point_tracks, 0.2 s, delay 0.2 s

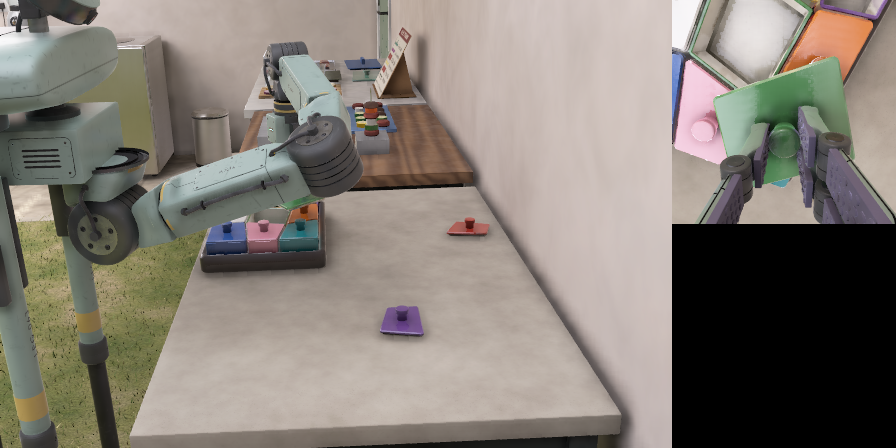R -80 -74 1504, 4 94 35, 90 -18 39, 20. Base. Camera 1409, -4 -94 -35
0: (290.8, 125.9, 1.463)
1: (285.1, 187.0, 1.497)
2: (303.6, 183.7, 1.512)
base: (0.000, 0.000, 0.000)

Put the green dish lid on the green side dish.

0: (270.1, 127.4, 1.500)
1: (271.1, 186.8, 1.534)
2: (277.3, 184.2, 1.549)
